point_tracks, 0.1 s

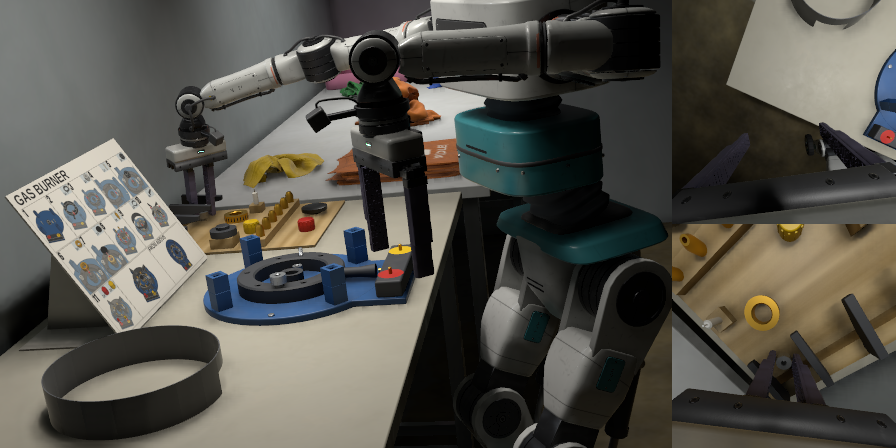R -303 -28 2282, 5 92 40, -83 26 -50, 30. L 84 39 1311, 14 95 28, -36 -21 91, 128. Base. Camera 587, -14 -95 -28
0: (196.6, 161.2, 2.234)
1: (212.0, 207.8, 2.295)
2: (192.4, 213.4, 2.270)
10: (388.1, 164.0, 1.278)
11: (376.7, 239.6, 1.378)
12: (424.1, 266.8, 1.244)
base: (0.000, 0.000, 0.000)

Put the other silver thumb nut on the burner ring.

0: (196.4, 161.4, 2.234)
1: (206.1, 209.6, 2.287)
2: (197.8, 212.0, 2.277)
10: (388.2, 164.0, 1.277)
11: (376.8, 239.6, 1.378)
12: (424.2, 266.8, 1.244)
